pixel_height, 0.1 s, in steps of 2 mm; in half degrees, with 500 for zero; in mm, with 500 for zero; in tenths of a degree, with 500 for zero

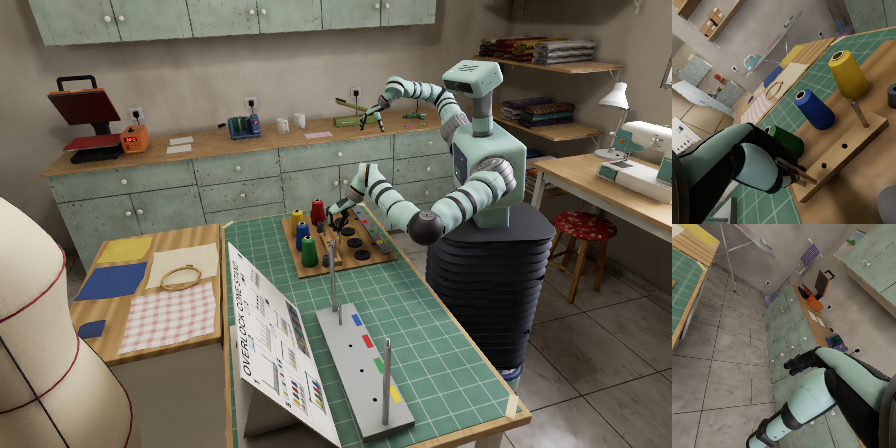R 141 466 1712, 0 100 0, -89 0 45, 81, tips 13 -10 103, 18 89 104, 3 90 105. L -19 629 1114, -1 100 0, 96 1 29, 0, tips 13 -32 104, 20 -46 106, 6 -42 105. Base. Camera 1607, -2 48 88, 100 4 0

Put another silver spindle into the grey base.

R371128571 L346233491500500499500t500495499i499505498m499500500 B500500500
